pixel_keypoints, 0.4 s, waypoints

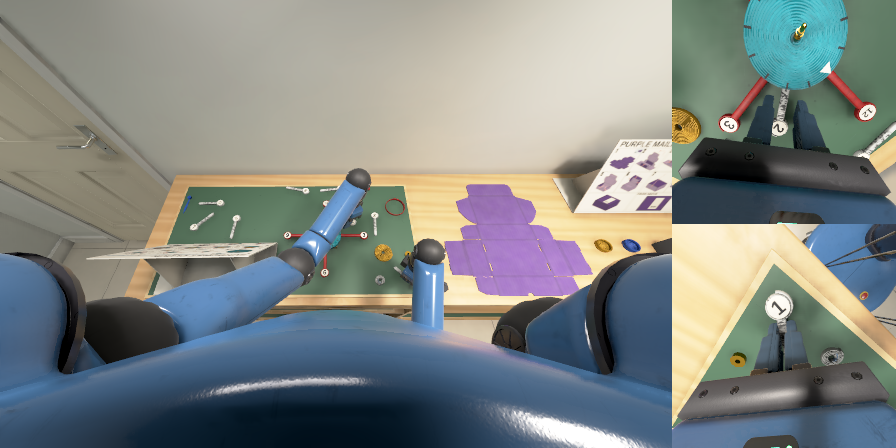R 256 187 790, 3 50 86, -66 66 -35, 10. L 31 -9 863, -17 55 82, -50 -76 41, 28. Base. Head 0 62. Camera 830, 0 -47 -88

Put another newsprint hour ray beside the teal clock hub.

R565526522557543519556550521 L493470412490488432497503434 B500500500
